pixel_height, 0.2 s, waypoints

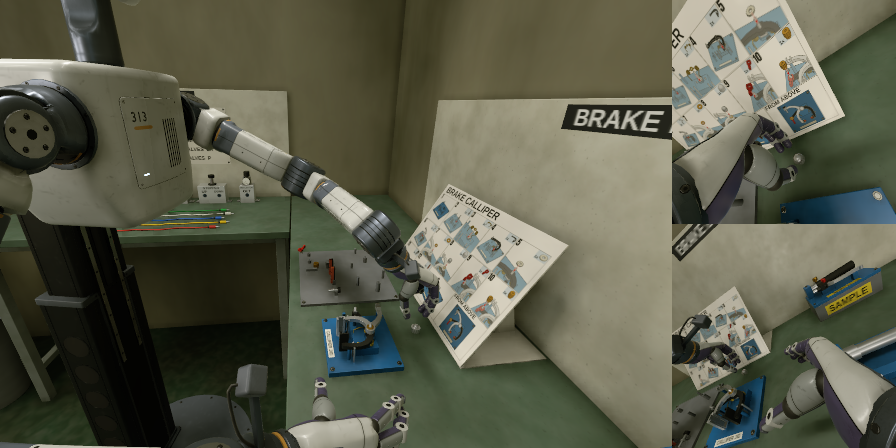R 41 390 308, 25 36 90, 96 0 -27, 96, tips 15 -12 123, 21 106 124, 4 106 125, -13 107 122, -28 104 102. L 188 423 541, 1 100 0, -94 1 -33, 26, tips 15 -25 125, 23 -66 126, 6 -67 125, -10 -40 66, -21 -39 59. Base. Camera 474, 1 37 93, 100 -2 0

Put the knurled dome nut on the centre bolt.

R357394084i500500500r500500500 L415315038500496500498t500498500i500500500m500500500r500500501l500500500 B500500500
